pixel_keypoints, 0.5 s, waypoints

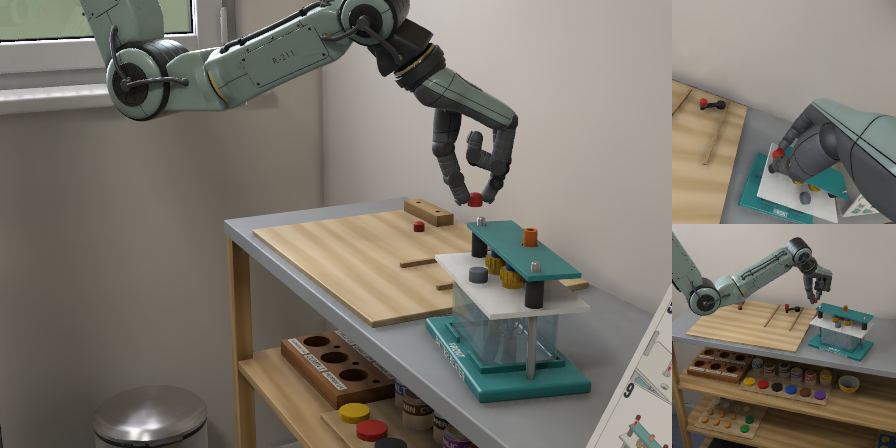R 176 -42 1200, 4 96 28, 100 -5 3, 4, tips 19 40 148, 21 73 150, 8 54 76, -14 51 67. Camera 477, -1 -96 -28

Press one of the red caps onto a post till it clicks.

R647303480638447480653446480t501509498i501492497m500500500r500500501
